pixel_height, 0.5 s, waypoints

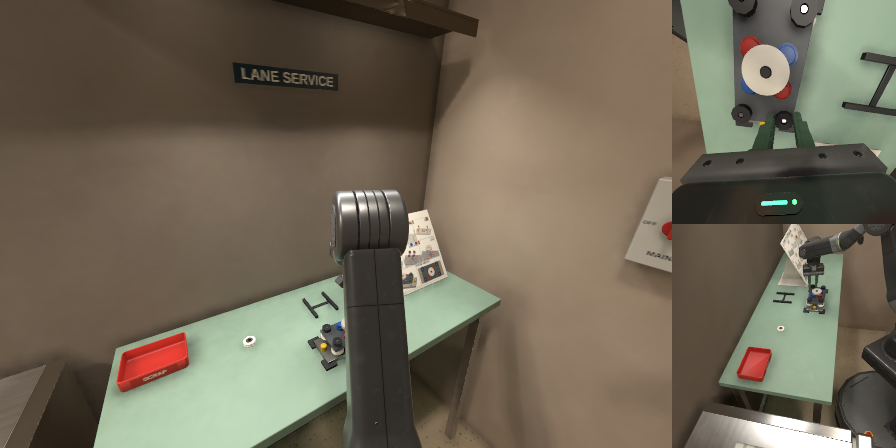R 79 544 671, 0 100 0, -71 0 70, 25. Base. Camera 606, 0 35 94, 100 0 0

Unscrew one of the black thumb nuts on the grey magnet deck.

R360310062501426499515 B500500500
